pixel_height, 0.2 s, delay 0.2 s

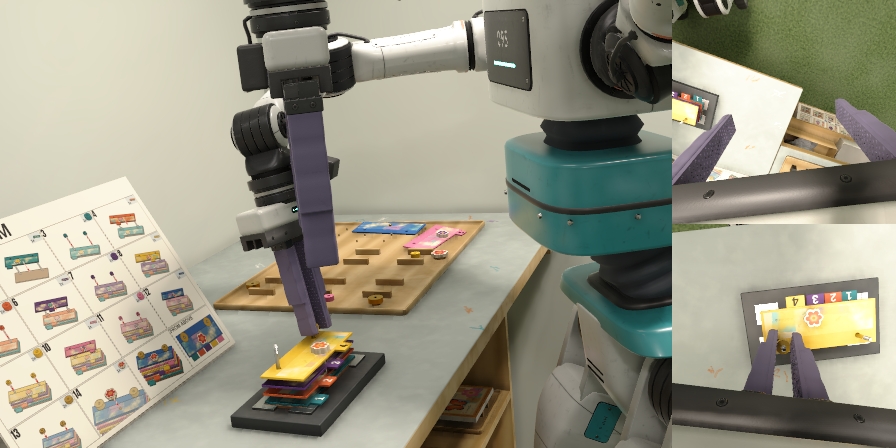R -73 385 1065, 15 98 -12, -62 0 -78, 17. L -37 172 704, 0 100 0, 8 0 -100, 128. Base. Camera 462, -3 23 97, 99 11 0

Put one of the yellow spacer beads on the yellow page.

R314327070500500500495 L315229290 B500500500
